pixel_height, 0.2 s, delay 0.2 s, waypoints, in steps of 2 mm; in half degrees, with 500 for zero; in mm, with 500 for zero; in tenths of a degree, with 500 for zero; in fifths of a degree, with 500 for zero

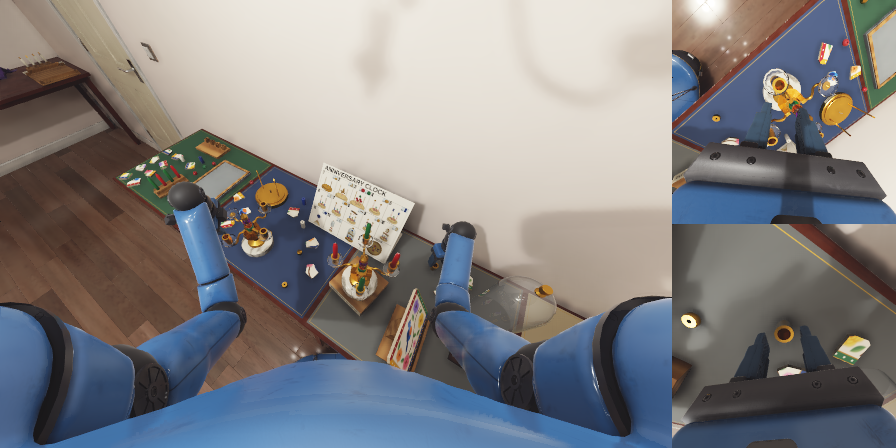R 417 841 408, 0 100 0, 100 0 10, 45. L -390 623 438, -10 95 28, -15 -29 94, 35. Base. Head -1 54. Camera 1681, 0 81 58, 100 0 0

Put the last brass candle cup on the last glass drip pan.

R434264408500500501500 L220225529500501499500 B500499500 E504501
